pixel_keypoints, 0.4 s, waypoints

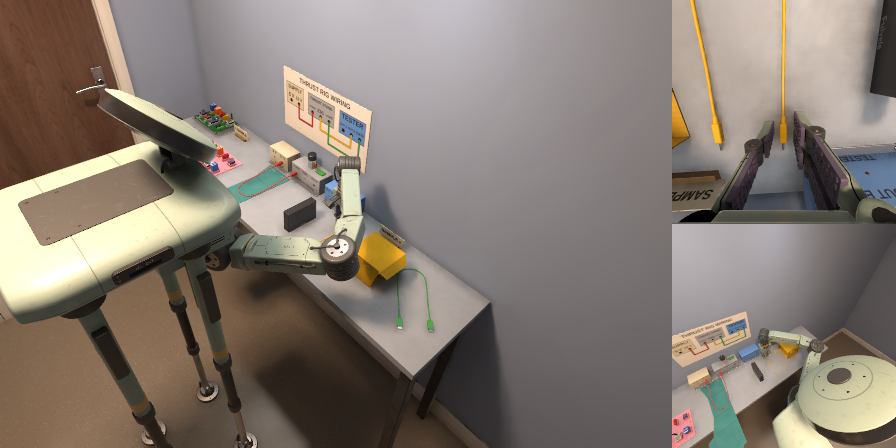R 28 0 1514, -5 74 67, -61 -56 56, 25. Base. Camera 1044, 5 -74 -67

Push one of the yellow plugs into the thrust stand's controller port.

R509463506511508505503497505 B500500500
